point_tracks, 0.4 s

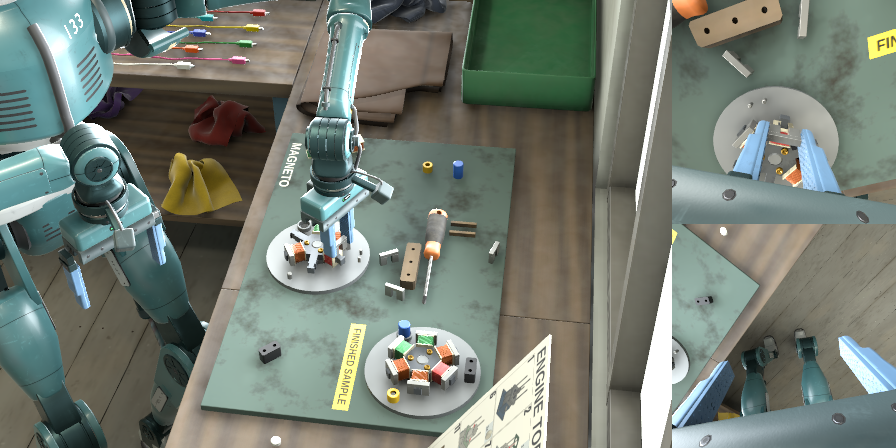R -289 70 1504, 5 74 67, -76 47 -46, 110. L 4 29 1799, 6 74 67, -65 54 -54, 31. Base. Camera 1301, -5 -74 -67
0: (102.9, 207.9, 1.424)
1: (159.8, 251.8, 1.534)
2: (78.0, 299.0, 1.474)
10: (332.9, 183.9, 1.719)
11: (327.1, 250.0, 1.785)
12: (347.7, 232.5, 1.813)
base: (0.000, 0.000, 0.000)

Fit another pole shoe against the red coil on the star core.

0: (103.0, 207.8, 1.424)
1: (159.9, 251.8, 1.534)
2: (78.1, 298.9, 1.475)
10: (333.2, 185.6, 1.721)
11: (333.6, 246.2, 1.796)
12: (341.7, 239.4, 1.806)
